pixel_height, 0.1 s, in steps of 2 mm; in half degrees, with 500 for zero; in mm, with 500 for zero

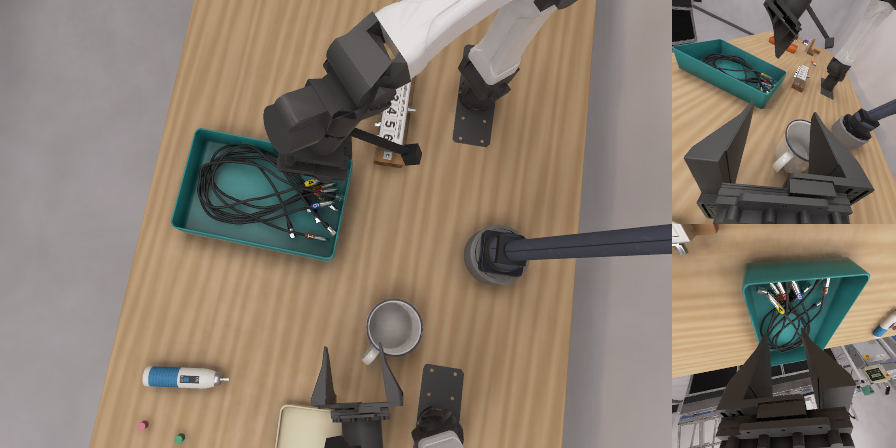R -18 706 212, -37 92 -12, 1 -12 -99, 43. L 21 682 -71, -6 17 98, 99 -14 8, 75. Camera 1628, -1 99 17, 100 1 0

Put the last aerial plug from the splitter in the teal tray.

R344150474503491514515 L352352473500500500500
